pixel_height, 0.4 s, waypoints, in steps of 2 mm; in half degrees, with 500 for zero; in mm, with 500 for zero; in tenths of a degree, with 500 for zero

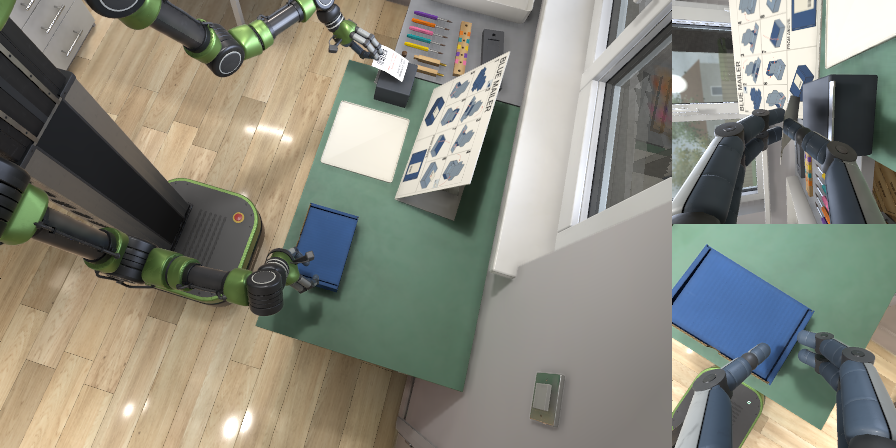R -35 1100 201, 47 88 7, 34 -10 -94, 30, tips 0 -24 146, 12 23 147, -12 23 147. L 161 1095 868, 82 16 -55, -9 98 15, 0, tips 0 6 144, 12 -6 146, -12 -6 146. Base. Camera 1995, 3 96 29, 100 -3 0

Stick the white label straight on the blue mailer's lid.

R313279447539549522501t500500500i500500500m500500500 L375054451499500499500t500488495i500514494m500510496 B500500500
